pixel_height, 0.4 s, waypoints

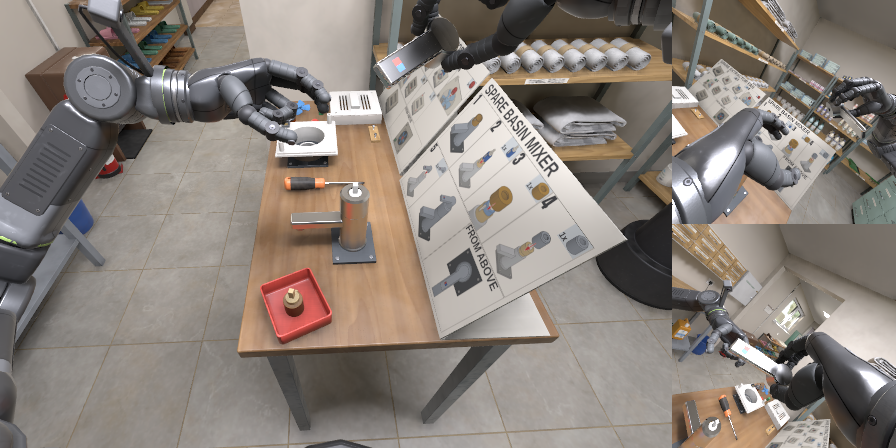R 100 109 344, -42 75 51, -60 -65 47, 28, tips 16 23 124, 25 66 125, 4 66 125, -10 43 56, -22 42 51. L -40 202 362, 84 31 -45, -51 16 -85, 56, tips 15 -11 124, 24 -82 125, 6 -83 126, -10 -40 66, -22 -40 59. Base. Head 13 46. Camera 547, 0 74 67, 100 1 0

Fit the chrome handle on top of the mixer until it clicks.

R410050398481526489486t503538485i496479492m501481492r500500500l500500500 L270132324529473578501t500500500i500500500m500500500r500500500l500500500 B500500500
